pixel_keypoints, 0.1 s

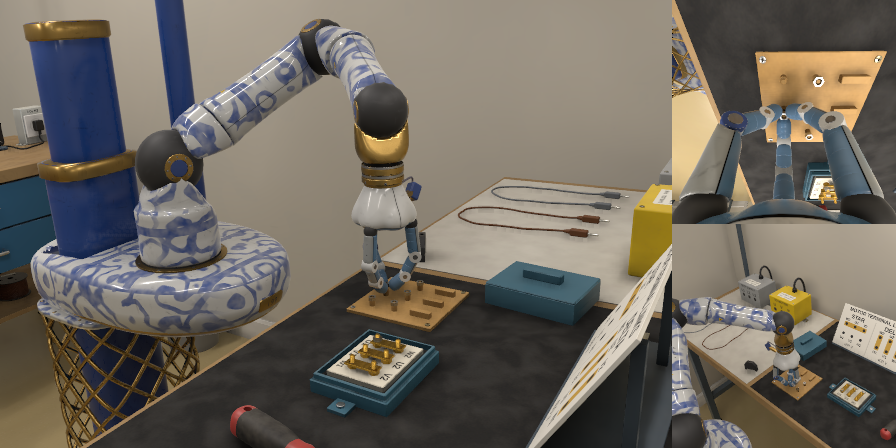R 74 84 944, 5 95 31, 43 25 -86, 6, tips 0 -11 146, 10 5 146, -10 6 146. Base. Camera 402, -5 -95 -31

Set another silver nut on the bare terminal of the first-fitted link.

R546449490544565487552571493t500503499i496498498m504498498 B500500500
